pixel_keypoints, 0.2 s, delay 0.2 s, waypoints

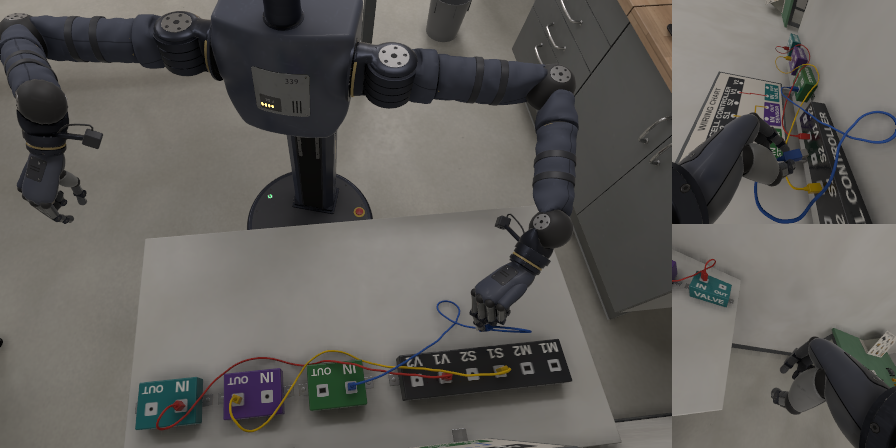R -524 -30 837, -1 43 90, -38 83 -40, 14, tips 15 26 124, 15 67 126, 7 43 74, -10 40 66, -21 39 60. L 301 199 832, 5 90 43, 93 -20 30, 3, tips 15 -33 124, 16 -59 125, 7 -45 63, -10 -43 56, -22 -41 51. Base. Camera 985, 1 -43 -90

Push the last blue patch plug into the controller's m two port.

R202429500244468499235484502t498500499i500500500m500499499r500500500l501500500 L700595515700675493691677499t501487496i502513495m500500500r500500500l500499500 B500500500
